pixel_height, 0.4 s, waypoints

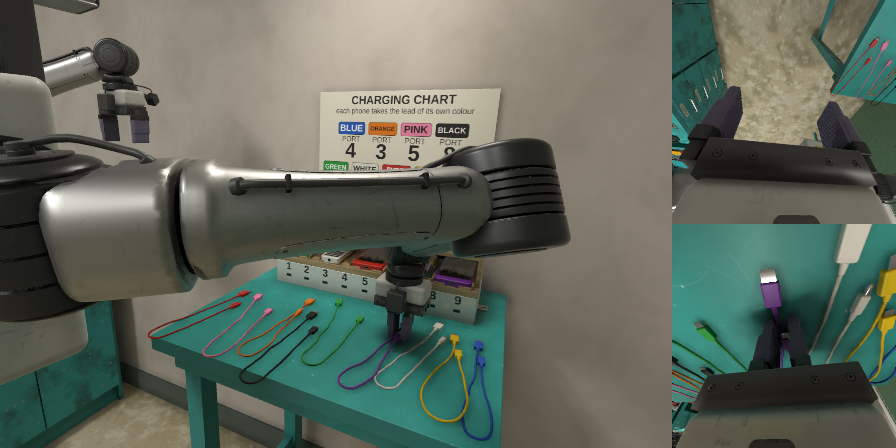R 135 367 637, 0 100 0, 88 0 -47, 14. L -500 25 892, -1 100 0, 90 1 -43, 94. Base. Camera 383, 1 24 97, 100 -3 0

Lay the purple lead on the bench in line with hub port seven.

R398329014500500500498 L125136358 B500500500
